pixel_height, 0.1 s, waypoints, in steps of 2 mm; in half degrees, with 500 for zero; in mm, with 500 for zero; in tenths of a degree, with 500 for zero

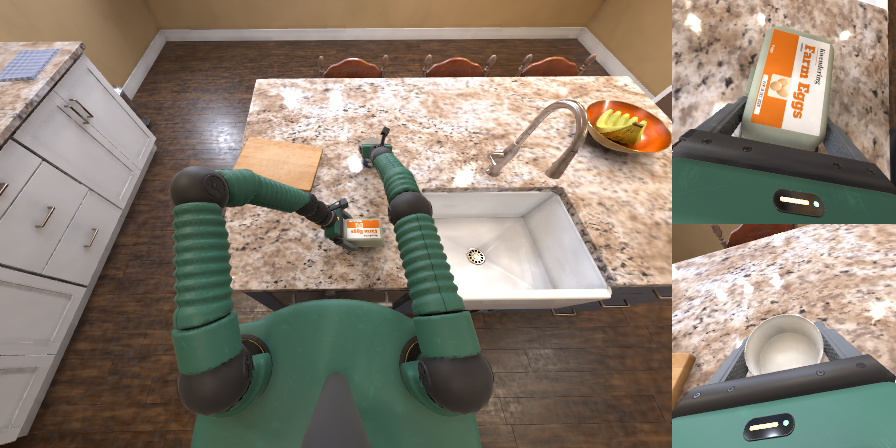R 155 752 772, 0 57 82, 100 0 1, 89. L 63 809 380, 59 81 1, 1 0 -100, 103. Base. Camera 1750, 0 89 46, 100 0 0

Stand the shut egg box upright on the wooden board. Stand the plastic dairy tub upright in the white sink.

R373143507499500500483 L351230480500500500484 B501500500
